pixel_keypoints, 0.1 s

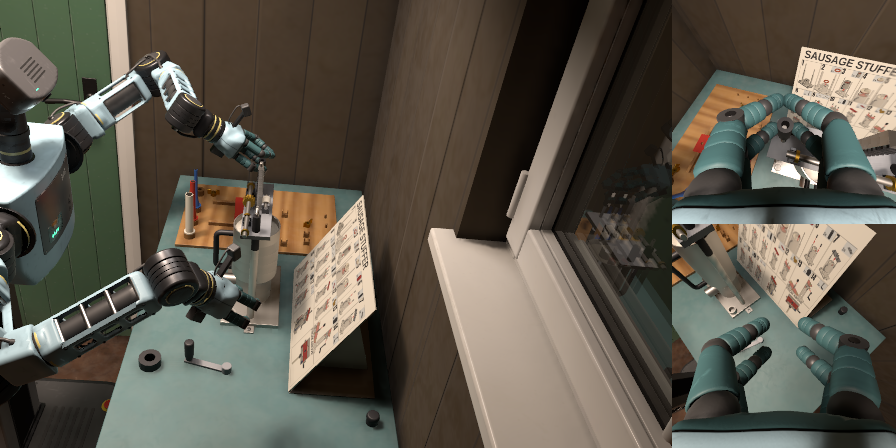R -174 148 1141, 34 30 89, 78 43 -44, 28, tips 19 -22 131, 19 22 131, -19 22 131, -19 -23 131. L -169 -154 1482, 72 39 57, 29 57 -76, 0, tips 19 6 130, 19 -7 130, -19 -13 131, -19 16 131. Base. Camera 1870, 13 -81 -57

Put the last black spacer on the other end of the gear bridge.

R370598500394608501415629499i500500500m500501500r500500500 L387382511429421509427413513t500499500i500502499m500506498r500495498
